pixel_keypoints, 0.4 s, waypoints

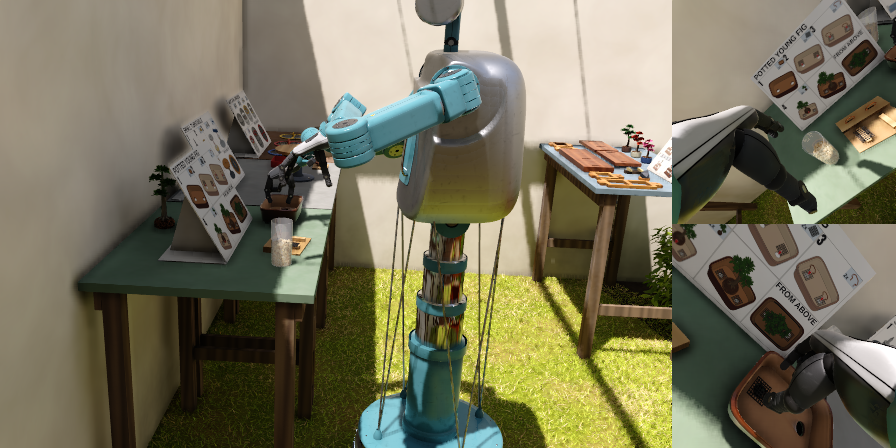R -185 -81 2218, -4 95 30, -100 -5 2, 27, tips 16 18 125, 15 76 126, 6 43 73. L -77 -112 1793, -4 95 30, 100 5 -4, 96, tips 15 12 123, 21 -106 124, 4 -106 125. Base. Camera 678, 4 -95 -30

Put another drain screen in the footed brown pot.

R445383472453438476436439468t500499500i500500500m500500500 L471368500 B500500500
